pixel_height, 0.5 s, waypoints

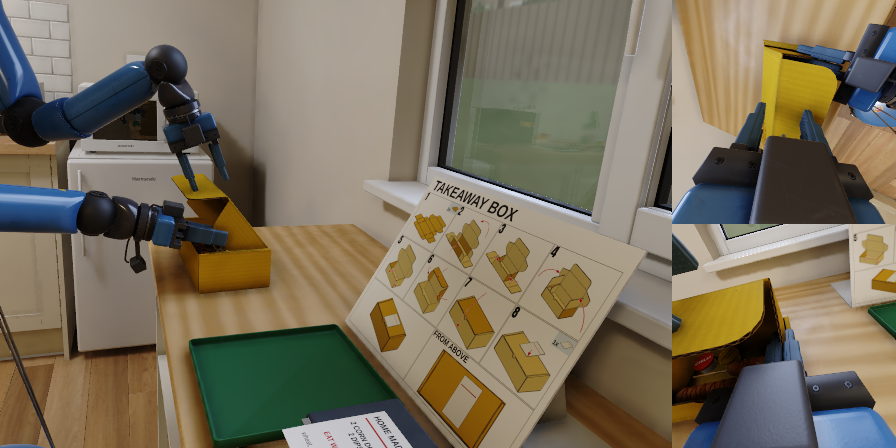R -202 308 991, 91 23 35, 36 1 -93, 6. L -238 210 1054, 32 94 13, -87 35 -34, 51. Base. Camera 417, 2 26 97, 100 -7 0

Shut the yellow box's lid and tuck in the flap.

R218235110500500499516 L208180202500500500501 B500500500
